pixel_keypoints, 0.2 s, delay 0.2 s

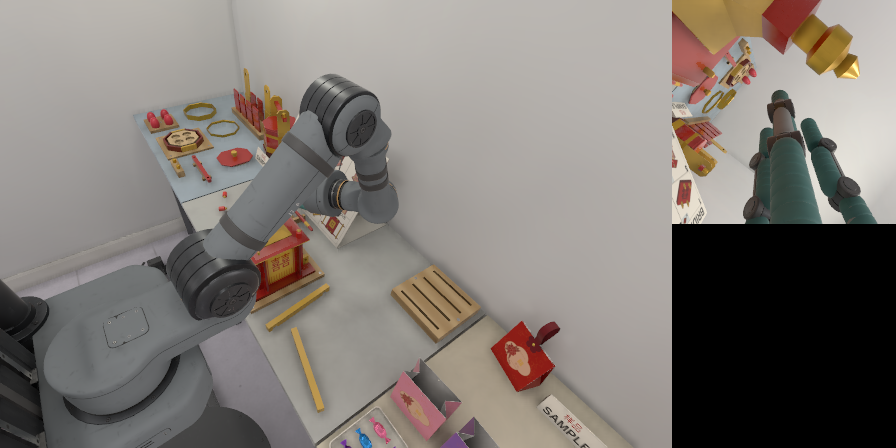R -160 -99 832, -82 -18 55, -57 43 -70, 32. Base. Camera 1505, 5 -72 -70

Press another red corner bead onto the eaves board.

R456436531430433539418450548 B500500500
